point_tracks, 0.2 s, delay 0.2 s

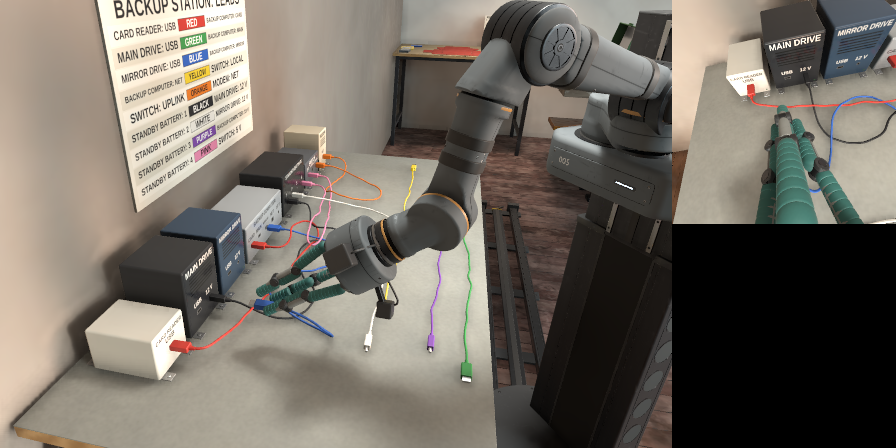R -100 116 772, -82 43 39, -11 -78 62, 20. Base. Camera 552, 1 -89 -45
0: (333.3, 267.2, 0.725)
1: (271.1, 308.8, 0.760)
2: (270.3, 286.4, 0.784)
base: (0.000, 0.000, 0.000)

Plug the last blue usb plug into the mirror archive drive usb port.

0: (319.9, 246.6, 0.766)
1: (268.3, 276.8, 0.828)
2: (270.4, 267.0, 0.841)
base: (0.000, 0.000, -0.001)
